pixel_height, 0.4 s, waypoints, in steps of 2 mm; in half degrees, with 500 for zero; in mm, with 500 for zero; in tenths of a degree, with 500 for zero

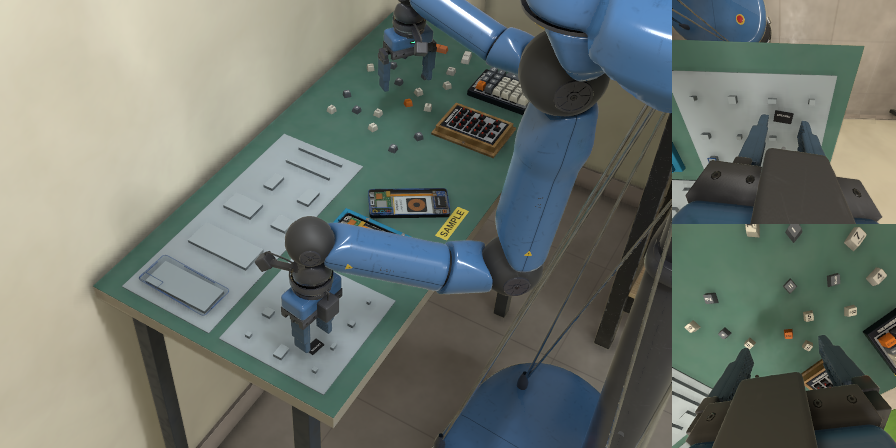R 150 1161 1609, 0 100 0, 92 0 39, 94. L -41 1193 931, 0 100 0, -66 0 -75, 43. Base. Camera 2128, 0 71 71, 100 0 0

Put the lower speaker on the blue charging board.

R405077483 L313341455500500500500 B500500500
